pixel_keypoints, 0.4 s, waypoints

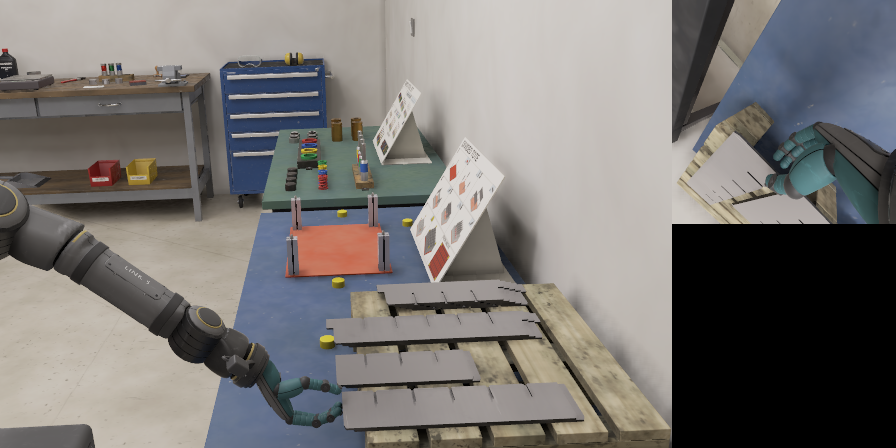R -3 251 1002, 100 -4 1, 3 95 32, 18, tips 13 24 105, 20 54 105, 5 54 106. Base. Camera 1444, -3 -95 -32

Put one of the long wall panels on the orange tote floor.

R420766500503747501504776500t500501500i500499500m500498500 B500499500
